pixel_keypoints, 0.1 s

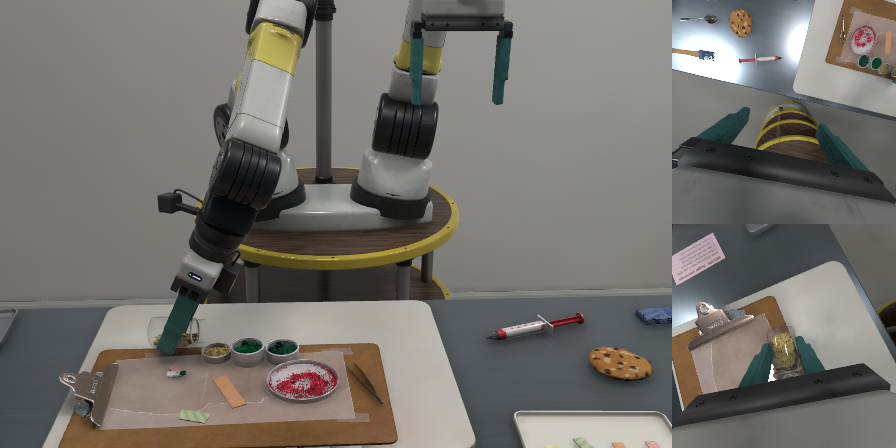R -225 153 1071, -42 82 38, 12 -36 92, 40. L 179 -190 1144, 0 93 37, -100 2 -5, 110. Camera 581, 0 -93 -36

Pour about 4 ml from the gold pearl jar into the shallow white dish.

R369559500336668517341657483 L624183500576308500662307500
